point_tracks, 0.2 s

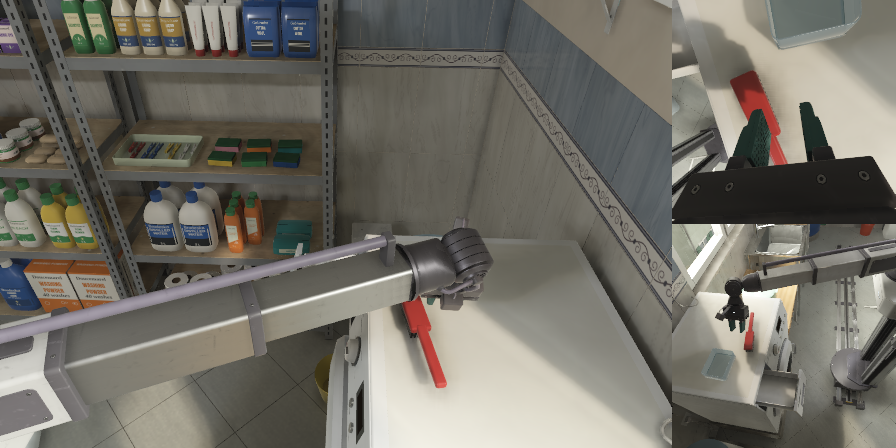R 196 128 856, 3 44 90, 100 5 -6, 34. Base. Camera 1869, 0 -79 -61
0: (454.9, 269.7, 0.748)
1: (427.1, 291.9, 0.857)
2: (456.9, 293.8, 0.854)
base: (0.000, 0.000, 0.000)

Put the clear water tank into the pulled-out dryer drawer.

0: (455.3, 270.3, 0.747)
1: (427.4, 292.4, 0.856)
2: (457.3, 294.2, 0.853)
base: (0.000, 0.040, -0.002)
